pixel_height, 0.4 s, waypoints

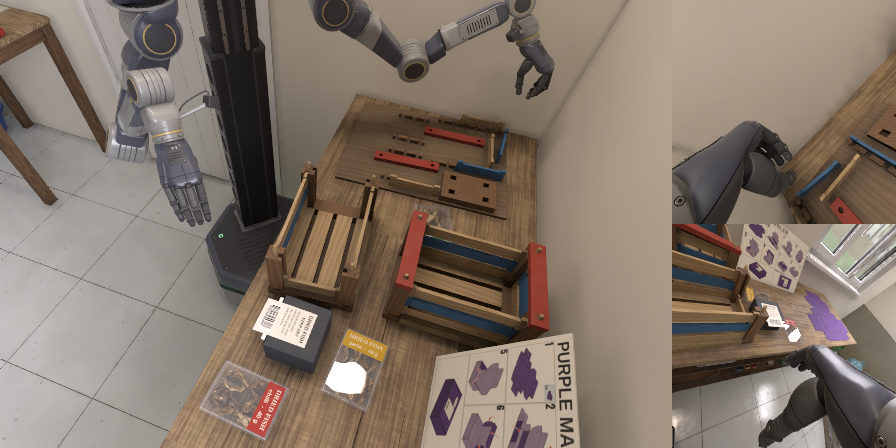R -262 632 556, 0 100 0, 45 0 -89, 96, tips 15 -12 123, 21 106 124, 4 106 125, -13 107 122, -28 104 102. L 590 589 984, 0 100 -1, -85 0 53, 14, tips 15 -32 125, 21 -61 126, 4 -61 125, -13 -61 122, -28 -63 110. Base. Camera 826, 5 78 62, 100 -6 0

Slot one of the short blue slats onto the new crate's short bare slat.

R197198194500500500500 L524091237500500500499t500500500i500500500m500500500r500500500l500499500 B488530494
